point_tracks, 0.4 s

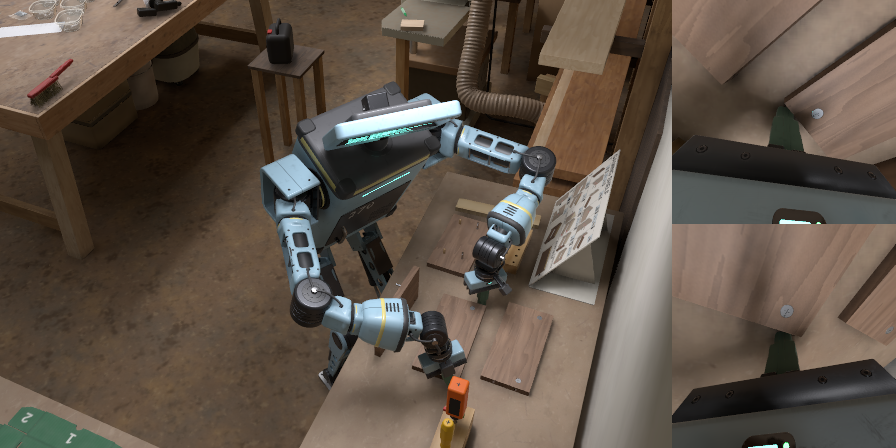R 302 421 1756, 30 77 56, 92 -39 3, 0. L 431 230 1959, 5 74 67, -96 21 -16, 0. Base. Camera 2312, -5 -73 -68
0: (439.3, 352.1, 1.689)
1: (445.6, 383.4, 1.756)
2: (452.5, 380.5, 1.757)
10: (485.0, 272.9, 1.878)
11: (477.7, 301.6, 1.957)
12: (484.0, 300.0, 1.960)
base: (0.000, 0.000, 0.000)

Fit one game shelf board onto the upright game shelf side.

0: (439.8, 350.8, 1.692)
1: (446.0, 382.2, 1.759)
2: (453.0, 379.2, 1.759)
10: (484.6, 274.2, 1.874)
11: (477.3, 302.9, 1.953)
12: (483.6, 301.3, 1.957)
